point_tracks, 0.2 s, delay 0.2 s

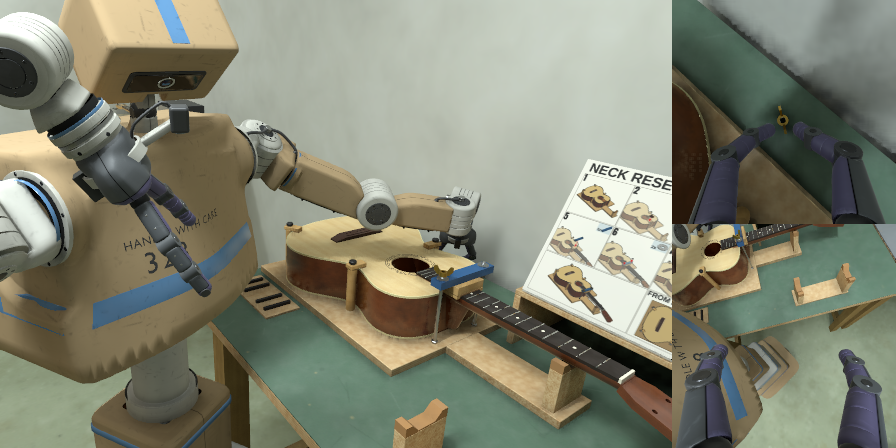R -160 25 559, 44 69 57, 34 46 -82, 126, tips 0 -74 146, 0 74 147. L 321 106 1390, 5 67 74, 98 11 -17, 20, tips 0 19 146, 0 -18 146. Base. Camera 612, 4 -94 -35
0: (116.5, 163.1, 0.491)
1: (185.0, 215.6, 0.619)
2: (198.5, 282.1, 0.499)
3: (0.000, -0.074, 0.146)
4: (0.000, 0.074, 0.147)
10: (457.2, 232.7, 1.302)
11: (458.9, 262.2, 1.387)
12: (444.2, 260.4, 1.394)
13: (0.000, 0.019, 0.146)
14: (0.000, -0.018, 0.146)
base: (0.000, 0.000, 0.000)

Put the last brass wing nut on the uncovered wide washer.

0: (116.6, 163.4, 0.491)
1: (185.0, 215.8, 0.619)
2: (198.5, 282.3, 0.499)
10: (456.2, 239.9, 1.307)
11: (458.3, 268.6, 1.393)
12: (443.7, 266.9, 1.400)
13: (0.000, 0.018, 0.146)
14: (0.000, -0.017, 0.146)
